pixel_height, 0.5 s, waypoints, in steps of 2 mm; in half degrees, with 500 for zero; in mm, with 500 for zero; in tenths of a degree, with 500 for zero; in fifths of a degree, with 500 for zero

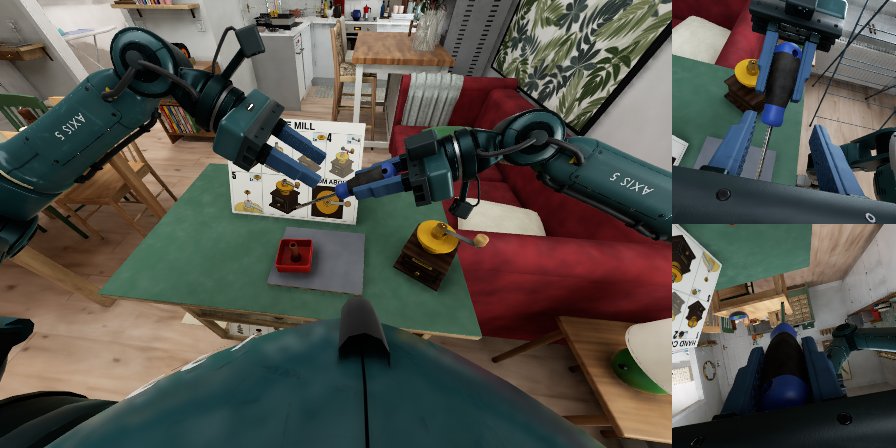R 43 224 288, -90 42 12, -13 0 -99, 33. L -32 190 286, 82 57 -8, -9 0 -100, 50. Base. Head 5 48. Camera 1395, 0 74 67, 100 0 0

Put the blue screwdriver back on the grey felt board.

R362183586500500500467 L330178589
